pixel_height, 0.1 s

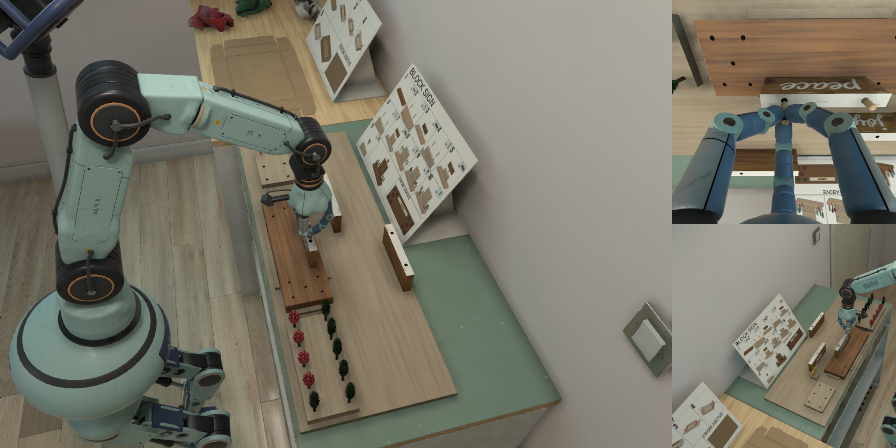R -38 884 776, 0 100 0, 27 0 96, 3, tips 0 -9 146, 9 5 146, -8 4 146. Base. Camera 1033, 2 74 67, 100 -2 0

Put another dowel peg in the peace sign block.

R310230144500500500497t500508496i489494493m511494493
